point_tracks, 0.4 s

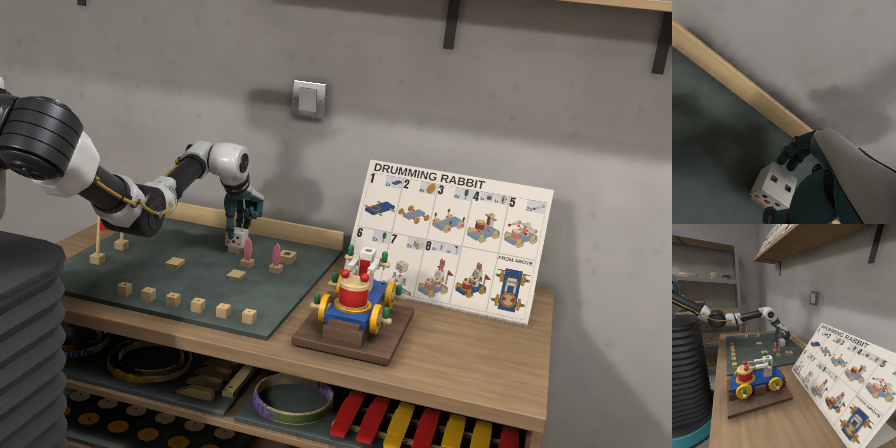R -238 12 1848, -10 94 32, 27 -29 92, 52, tips 15 14 124, 24 80 126, 6 80 125, -10 40 66, -21 39 59. Base. Camera 690, 9 -94 -32
0: (238.8, 180.0, 1.809)
1: (229.9, 232.5, 1.815)
2: (241.5, 223.8, 1.881)
3: (0.015, 0.014, 0.124)
4: (0.024, 0.080, 0.126)
5: (0.006, 0.080, 0.125)
6: (-0.010, 0.040, 0.066)
7: (-0.021, 0.039, 0.059)
base: (0.000, 0.000, 0.000)

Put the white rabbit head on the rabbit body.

0: (238.5, 184.9, 1.812)
1: (229.8, 237.3, 1.818)
2: (241.6, 228.3, 1.884)
4: (0.024, 0.080, 0.125)
5: (0.006, 0.081, 0.125)
6: (-0.010, 0.041, 0.066)
